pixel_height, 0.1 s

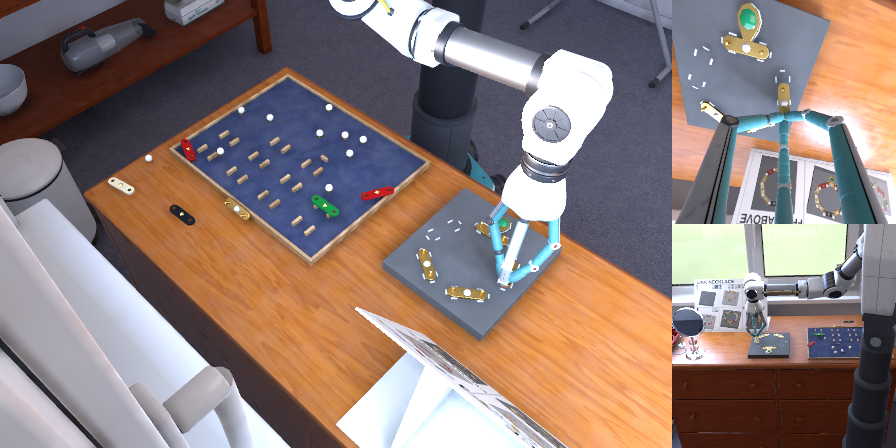R 240 776 523, -7 99 -14, 52 -9 -85, 0, tips 0 -6 199, 7 4 199, -5 3 199. Base. Camera 837, -2 78 63, 100 3 0

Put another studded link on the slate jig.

R504279050509500499499t500506498i492495497m508496496 B500500500
